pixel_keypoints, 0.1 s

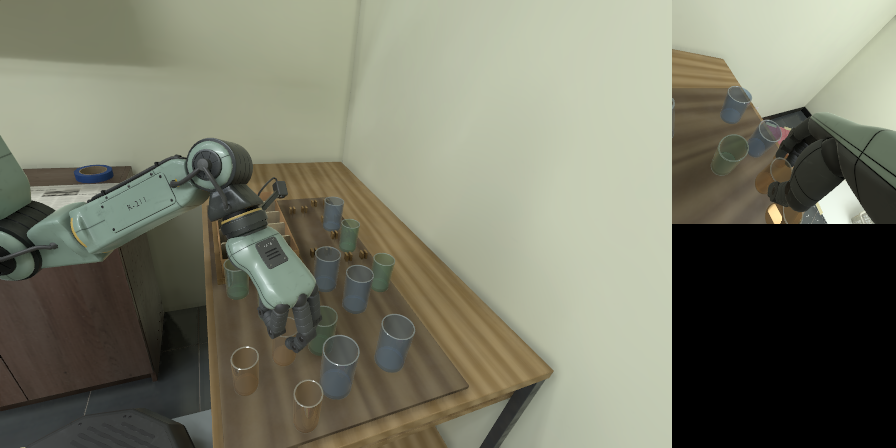R -79 160 516, -10 86 50, 74 40 -54, 35, tips 20 28 149, 31 83 151, 8 82 150, -13 49 72. Base. Camera 1331, 10 -86 -50

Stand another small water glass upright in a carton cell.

R448523484438609477456629494t500512498i499494499m500494498r500501497
